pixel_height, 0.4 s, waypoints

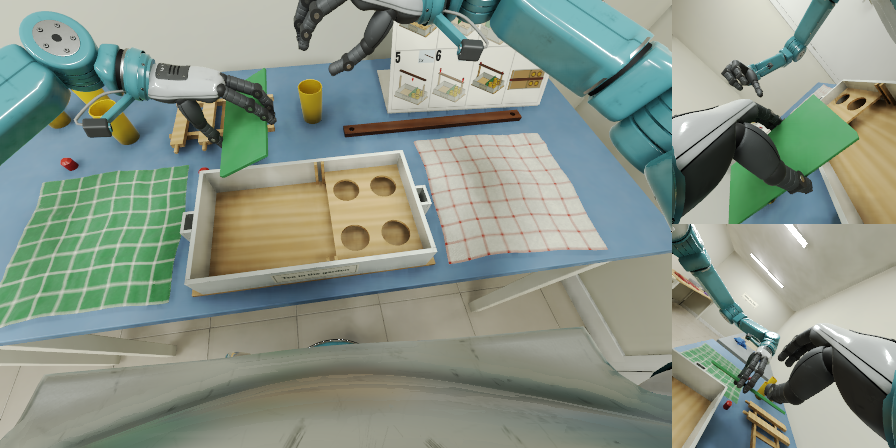R -19 212 384, -70 71 -9, -70 -70 -9, 42, tips 16 19 124, 21 75 125, 4 77 125. L -158 323 357, 44 90 6, -89 44 -12, 90, tips 15 4 124, 21 -101 125, 4 -100 125. Base. Camera 489, 0 88 47, 100 0 0

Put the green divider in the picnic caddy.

R321052277500500500492t500506499i500495499m500496500 L260132180503500479486t501477502i499515503m500507500 B500500500
